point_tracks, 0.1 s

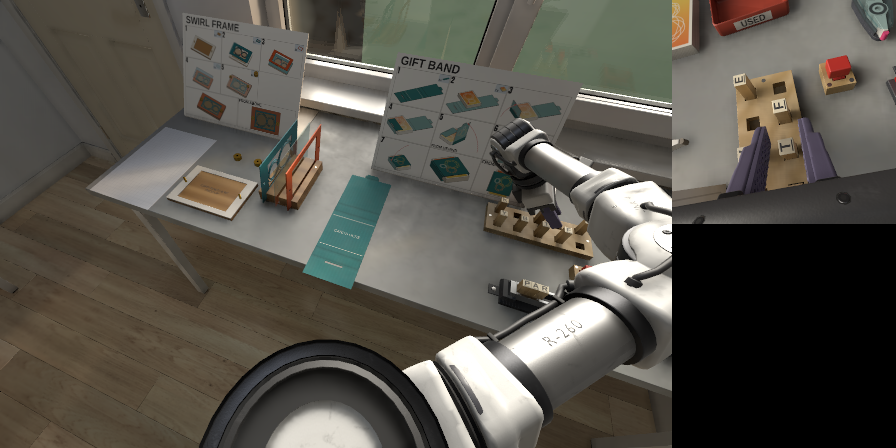R 482 -16 680, 65 64 42, -36 74 -58, 28. Base. Camera 616, 0 -61 -79
0: (533.0, 177.9, 0.630)
1: (553.1, 208.3, 0.694)
2: (554.2, 224.0, 0.666)
base: (0.000, 0.000, 0.000)

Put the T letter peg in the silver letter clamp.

0: (532.8, 181.6, 0.638)
1: (552.6, 211.4, 0.702)
2: (553.7, 226.9, 0.675)
